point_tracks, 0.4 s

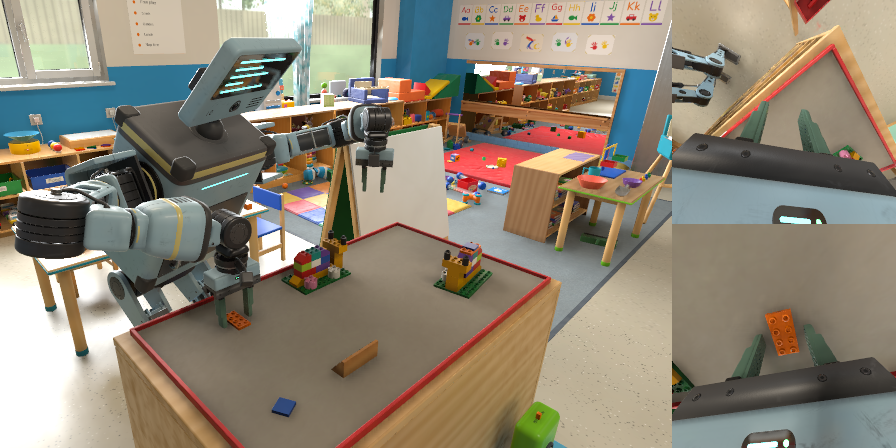R -221 202 1006, -2 92 38, -71 26 -66, 54. L 115 -112 1406, -2 93 38, 99 8 -13, 42. Base. Camera 598, 2 -92 -38
0: (230.9, 266.4, 0.961)
1: (248.7, 308.2, 1.031)
2: (220.0, 321.4, 0.982)
10: (374.2, 148.2, 1.360)
11: (382.4, 187.3, 1.402)
12: (362.1, 186.0, 1.410)
base: (0.000, 0.000, 0.000)

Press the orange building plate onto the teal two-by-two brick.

0: (231.2, 268.6, 0.962)
1: (248.9, 310.3, 1.033)
2: (220.3, 323.6, 0.984)
